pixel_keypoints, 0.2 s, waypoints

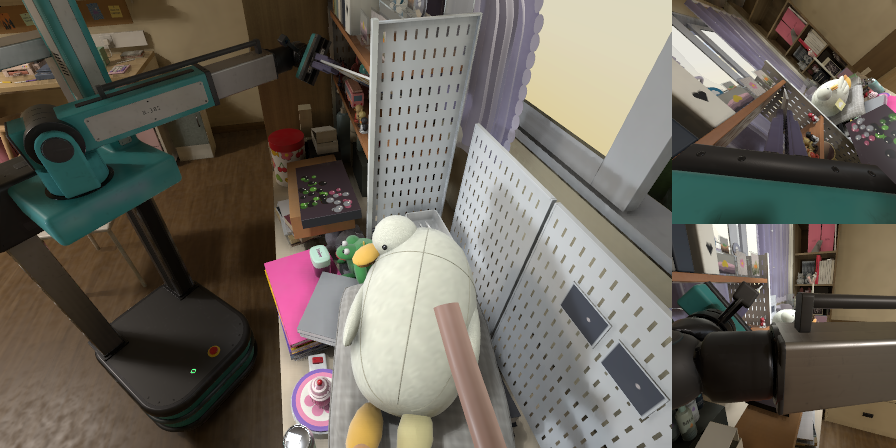R -5 -407 932, 44 48 -76, -42 86 31, 4. Camera 1565, -4 -75 -66

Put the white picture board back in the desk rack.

R483257498504261500501270497
